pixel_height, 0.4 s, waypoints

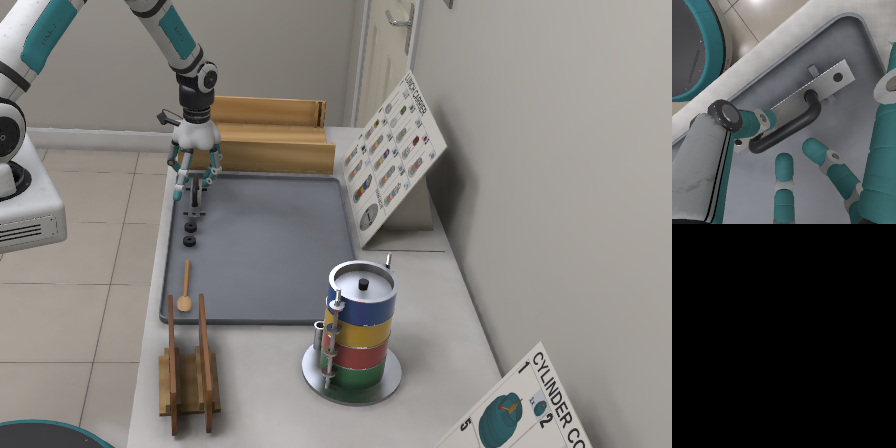R -233 927 1625, 0 100 0, 100 0 10, 35, tips 0 -25 147, 113 -37 129, 15 21 146, -15 21 147, -113 -37 129. Base. Camera 997, 5 53 85, 100 -9 0

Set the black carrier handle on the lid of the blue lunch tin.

R196179063500500500485t500508500i501500499m496494500r505494500l500500500
